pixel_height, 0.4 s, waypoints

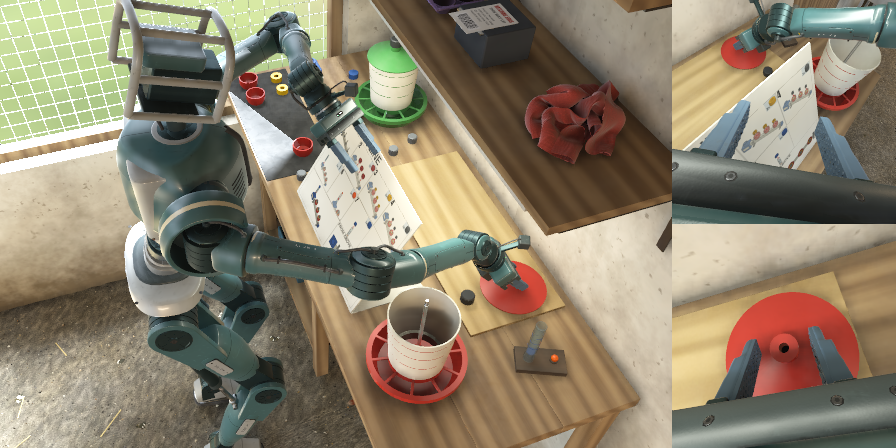R 443 1286 992, 63 75 19, 29 0 -96, 50. L 75 1026 1111, 61 62 -50, -64 0 -77, 68. Base. Camera 1346, 1 75 67, 100 -2 0

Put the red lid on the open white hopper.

R516275060500499499466 L362156320 B500500500
